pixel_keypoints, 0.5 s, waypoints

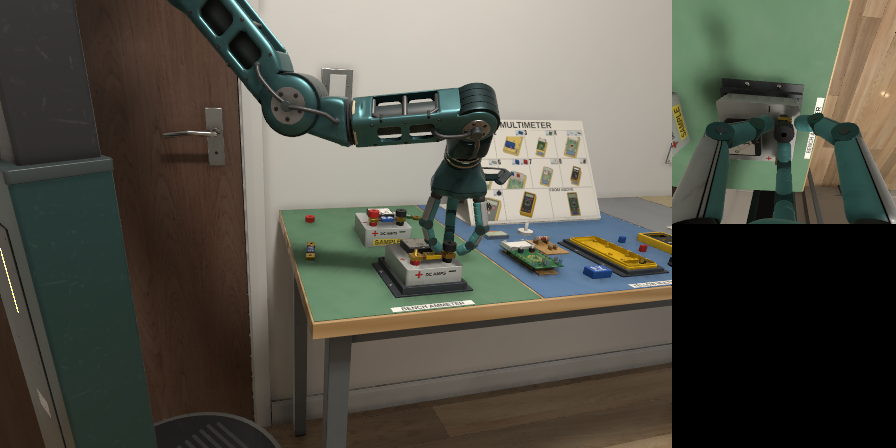R 205 35 706, -4 94 33, -21 32 -92, 29, tips 0 -23 152, 20 11 152, -20 11 152. Base. Camera 352, 3 -94 -34

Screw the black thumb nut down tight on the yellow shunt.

R621430499606524483617531517t500505500i495497500m507496501 B500500500
